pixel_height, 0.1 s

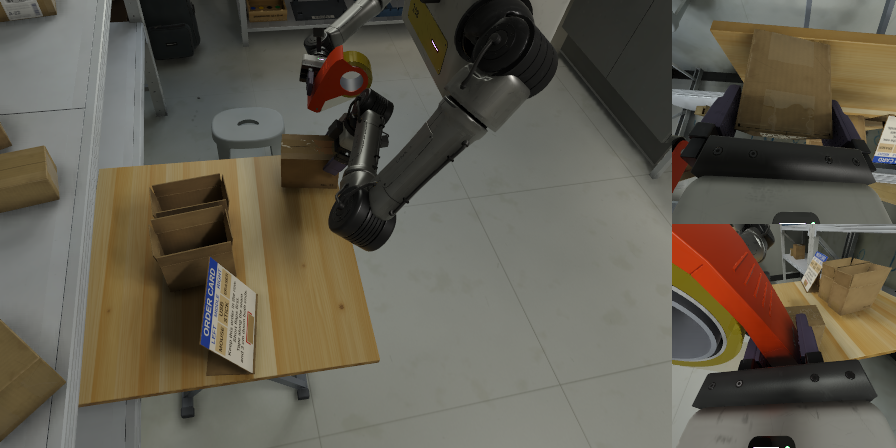R 13 797 1026, -1 -2 -100, -99 -13 1, 30. L 53 891 887, -50 87 -2, 3 0 -100, 94. Base. Camera 1079, 6 80 60, 100 -7 0

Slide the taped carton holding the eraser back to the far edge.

R317087283500500499470 L330154187500500500500 B500500500
